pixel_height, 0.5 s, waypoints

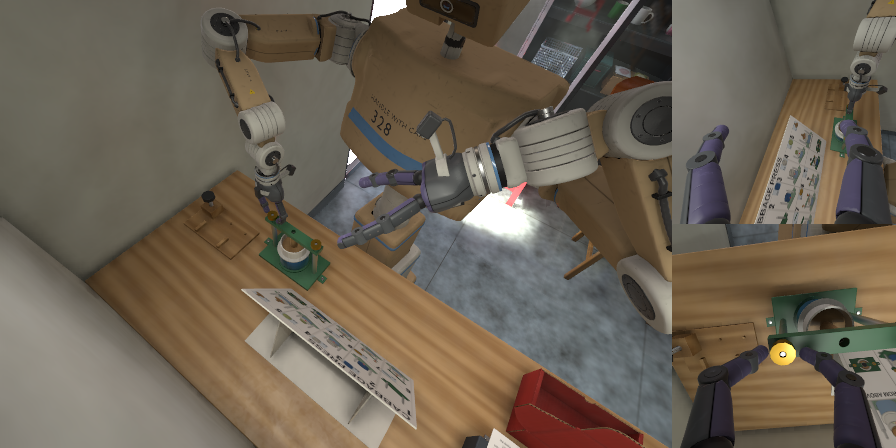R -115 724 550, 0 100 0, 72 0 -70, 36, tips 0 -26 146, 0 26 147. L 64 343 281, -81 58 6, 26 26 93, 126, tips 0 75 146, 0 -74 147. Base. Camera 902, 7 81 59, 100 -9 0

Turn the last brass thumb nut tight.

R272213179500478500501t500500500i500500500 L358206559500500500500 B500500500
